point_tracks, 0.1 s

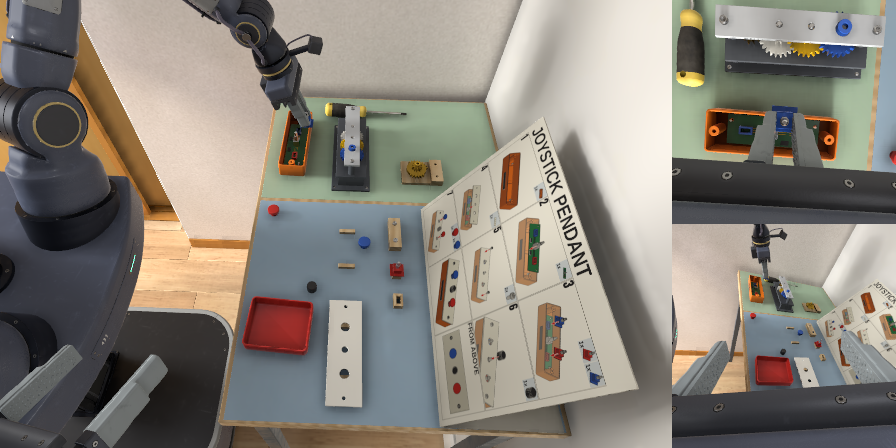R -214 132 395, 35 -54 77, 90 -5 -44, 110. L -68 -229 914, 35 56 75, -7 82 -57, 15. Base. Camera 1524, 1 -57 -82
0: (-24.9, 499.7, 0.303)
1: (61.1, 359.2, 0.424)
2: (153.8, 372.6, 0.366)
10: (278.0, 69.6, 0.824)
11: (302.4, 121.5, 0.904)
12: (304.1, 110.5, 0.924)
base: (0.000, 0.000, 0.000)

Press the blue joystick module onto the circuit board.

0: (-25.0, 498.9, 0.303)
1: (61.2, 358.7, 0.424)
2: (153.7, 372.0, 0.366)
10: (271.3, 66.4, 0.863)
11: (295.5, 114.1, 0.948)
12: (296.6, 108.1, 0.960)
